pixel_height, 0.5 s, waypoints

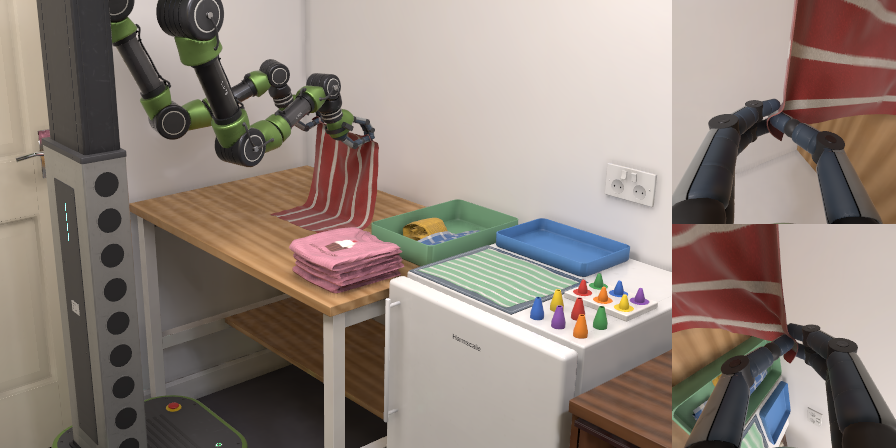R 87 686 2727, 68 51 53, 39 -86 32, 0, tips 0 2 142, 12 10 146, -12 11 146. L -59 680 2915, 69 50 53, -40 87 -30, 0, tips 0 -6 140, 12 -13 147, -12 -17 144. Base. Camera 956, 0 33 94, 100 0 0

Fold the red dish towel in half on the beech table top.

R375168172488500515500t500525482i500477488m500475488 L326150178488500515500t500480485i500528486m500515494 B500500500
